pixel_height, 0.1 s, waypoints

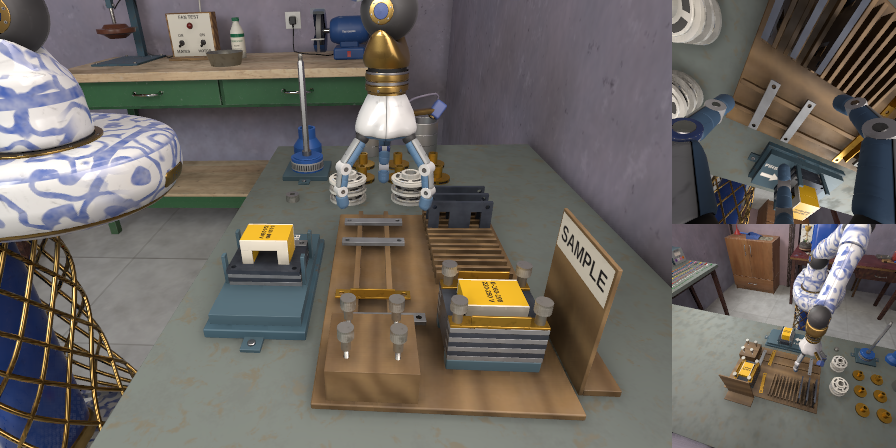R 65 273 620, -1 100 -2, -9 -2 -100, 121, tips 0 -69 147, 59 34 147, -60 34 147. Base. Camera 355, -2 47 88, 100 3 0

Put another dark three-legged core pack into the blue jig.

R430174101505500499501t500500500i500500500m500500500 B500500500
